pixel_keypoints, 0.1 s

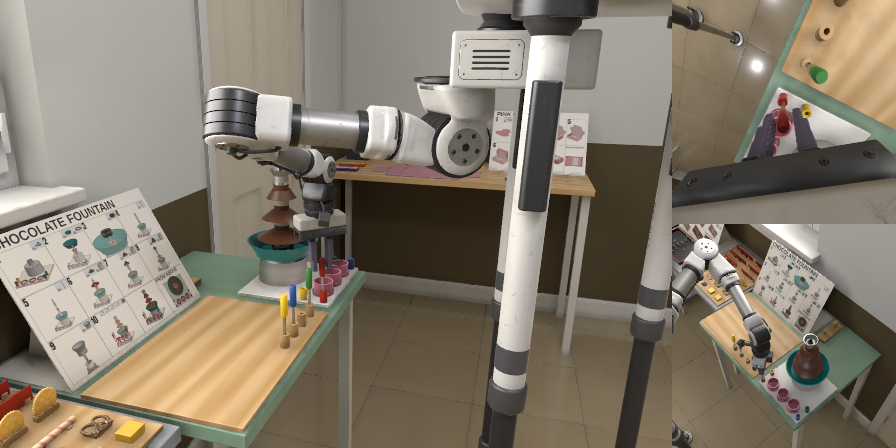R -33 93 1261, 3 96 29, -93 13 -35, 25. Base. Camera 562, 0 -96 -29

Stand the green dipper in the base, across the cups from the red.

R482473495494545495476550495
